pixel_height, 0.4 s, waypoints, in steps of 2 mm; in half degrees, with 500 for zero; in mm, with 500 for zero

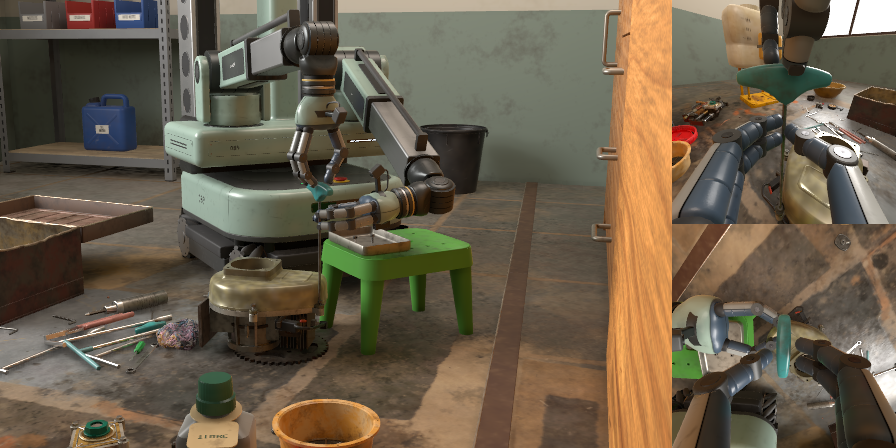R -31 230 1486, 0 100 0, -82 0 -57, 25, tips 0 -21 145, 12 20 147, -12 21 146. L -23 309 1489, -92 11 -39, -39 0 92, 0, tips 0 9 145, 12 -9 147, -12 -9 147. Camera 585, 0 21 98, 100 0 0

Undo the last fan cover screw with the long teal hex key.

R318184170500507500499t500500500i500500500m500499500 L322217138500500500499t500494497i500506498m500506498
